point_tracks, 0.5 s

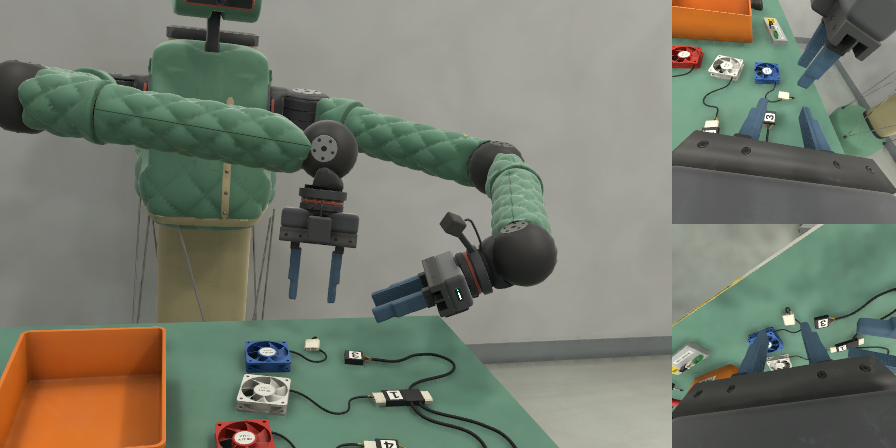R -34 100 900, -11 99 5, 99 11 2, 45. L 65 115 869, -92 36 14, 4 -26 96, 45. Camera 442, 10 -95 -30
0: (320.2, 210.1, 0.894)
1: (289.4, 289.0, 0.900)
2: (333.6, 293.6, 0.901)
10: (461.4, 275.1, 0.852)
11: (380.2, 295.5, 0.901)
12: (381.5, 313.5, 0.838)

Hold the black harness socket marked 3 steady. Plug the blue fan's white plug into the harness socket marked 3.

0: (326.5, 217.3, 0.892)
1: (296.0, 296.7, 0.896)
2: (340.4, 301.1, 0.897)
10: (459.8, 288.4, 0.850)
11: (376.4, 306.0, 0.892)
12: (379.9, 326.6, 0.830)
